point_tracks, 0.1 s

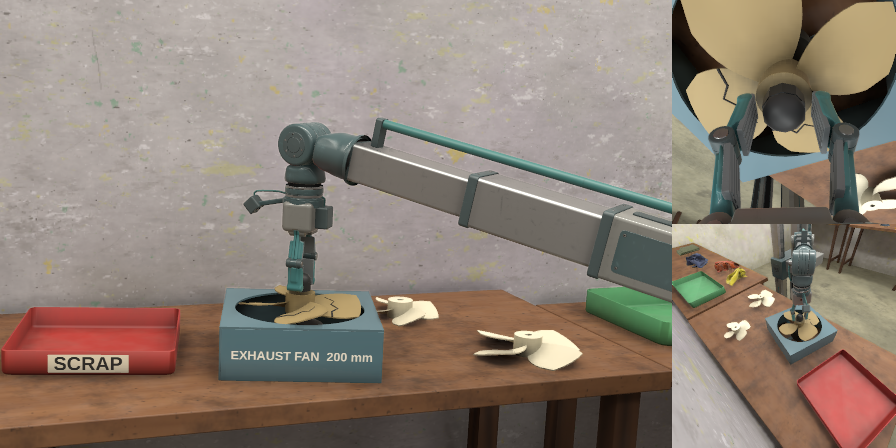R -58 93 1724, -4 98 17, 32 -15 94, 45. Base. Camera 524, 4 -98 -17
0: (302.7, 207.6, 1.704)
1: (293.4, 282.2, 1.693)
2: (307.0, 274.4, 1.755)
base: (0.000, 0.000, 0.000)

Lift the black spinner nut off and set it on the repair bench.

0: (302.7, 207.5, 1.703)
1: (297.5, 279.7, 1.712)
2: (303.0, 276.7, 1.736)
